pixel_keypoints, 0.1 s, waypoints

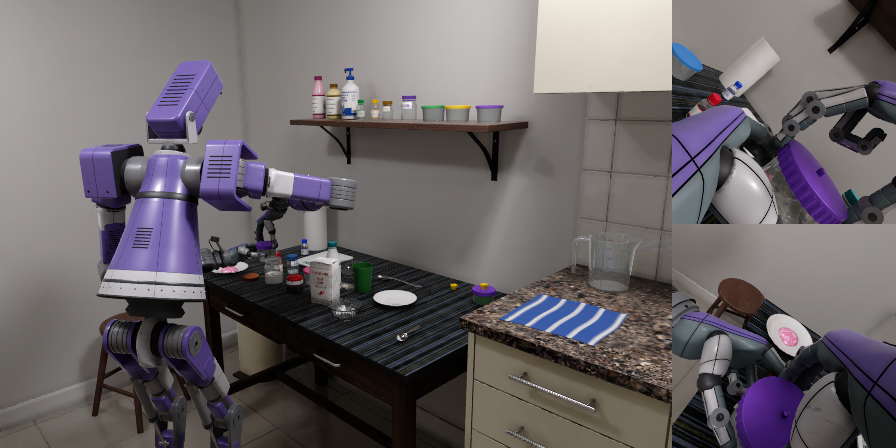R -248 69 1948, 3 97 23, -63 -16 76, 70, tips 15 6 124, 24 91 125, 6 91 125, -10 43 56. L -255 102 1957, 100 7 -2, -4 23 -97, 63, tips 15 -8 125, 23 -86 125, 6 -86 125, -10 -43 56. Base. Camera 710, -2 -97 -23

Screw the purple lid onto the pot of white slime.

R429479501428532500433523502t504552486i497472498m500473495r500500500 L396537499428544503431537496t503461492i499523497m500522495r500500500 B500500500
